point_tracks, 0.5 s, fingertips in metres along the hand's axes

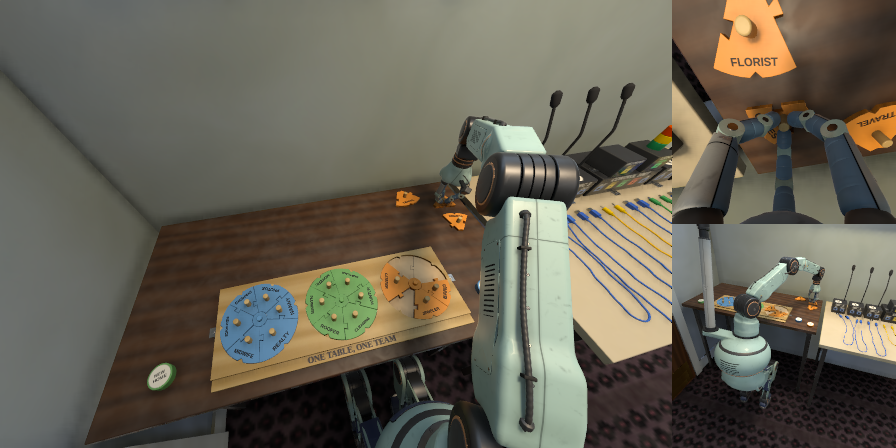R 389 -92 810, 0 65 76, -85 -40 34, 11, tips 0 -13 146, 12 6 147, -12 7 147. Base. Head -13 50. Camera 1367, 0 -65 -76
0: (456.4, 170.1, 0.719)
1: (446.9, 199.1, 0.805)
2: (438.2, 196.0, 0.815)
3 thumb: (0.000, -0.013, 0.146)
4 index: (0.012, 0.006, 0.147)
5 middle: (-0.012, 0.007, 0.147)
base: (0.000, 0.000, 0.000)
head: (-0.222, 0.865)

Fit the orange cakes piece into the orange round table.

0: (457.7, 167.5, 0.711)
1: (446.4, 196.5, 0.799)
2: (440.7, 194.5, 0.806)
3 thumb: (0.000, 0.002, 0.138)
4 index: (-0.009, -0.005, 0.133)
5 middle: (0.009, -0.004, 0.133)
